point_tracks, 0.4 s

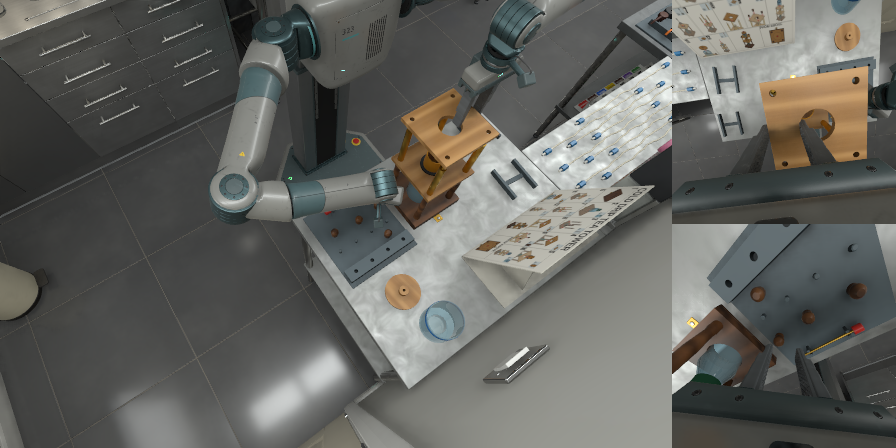R 120 -76 1145, 5 6 100, -98 -18 6, 42. L 326 -269 924, -2 39 92, -83 51 -23, 54. Base. Camera 1901, 2 -39 -92
0: (376.5, 192.9, 1.026)
1: (384.0, 200.1, 1.144)
2: (364.1, 196.6, 1.147)
10: (485.7, 77.7, 0.813)
11: (455.6, 120.7, 0.915)
12: (478.0, 107.4, 0.932)
base: (0.000, 0.000, 0.000)

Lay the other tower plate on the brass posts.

0: (376.6, 192.9, 1.026)
1: (384.0, 200.1, 1.144)
2: (364.1, 196.6, 1.147)
10: (486.0, 81.0, 0.820)
11: (457.5, 122.5, 0.923)
12: (476.7, 111.1, 0.938)
